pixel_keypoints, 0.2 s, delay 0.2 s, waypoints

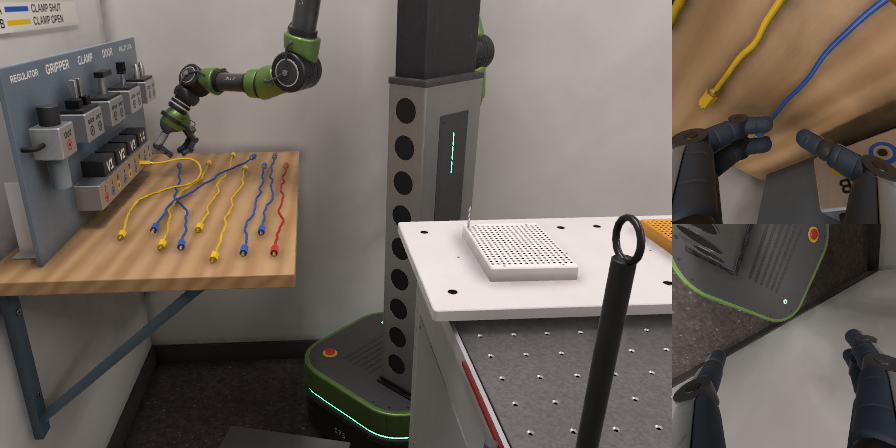R 330 30 1868, -37 80 48, -89 -45 6, 126, tips 0 -75 146, 12 74 147, -12 74 147. L -480 -206 1712, -13 81 57, -71 32 -63, 22, tips 0 21 130, 12 -19 130, -12 -19 131. Base. Camera 1346, -1 -93 -37

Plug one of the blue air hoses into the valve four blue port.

R616468500619527500579497500t500500500i500500500m500500500 L340342523333397526351394521t500500500i500500500m500500500 B500500500
